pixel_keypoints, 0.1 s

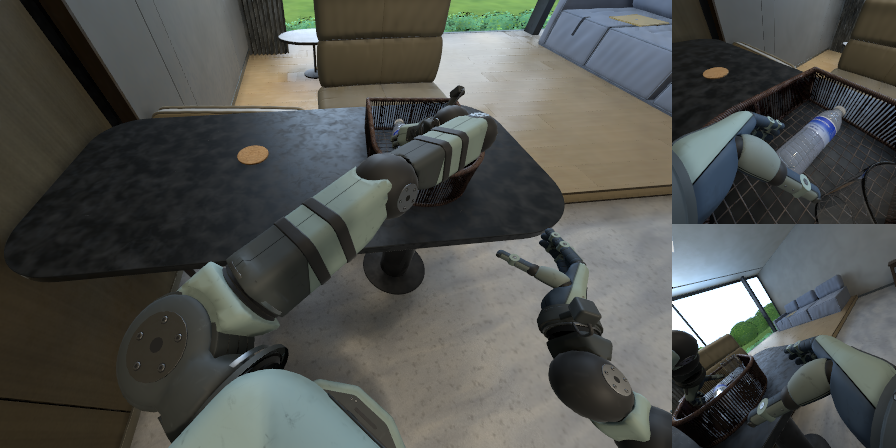R 320 35 429, -36 -64 68, 93 -32 19, 81, tips 13 -10 103, 18 89 104, 3 90 105, -11 90 102. L 218 -231 703, 44 -4 90, 89 18 -43, 81, tips 13 10 103, 18 -89 104, 3 -90 105, -11 -90 102. Camera 509, 0 -63 -78

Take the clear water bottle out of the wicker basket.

R765621502 L568357524t500498501i500502501m500503500r500503500
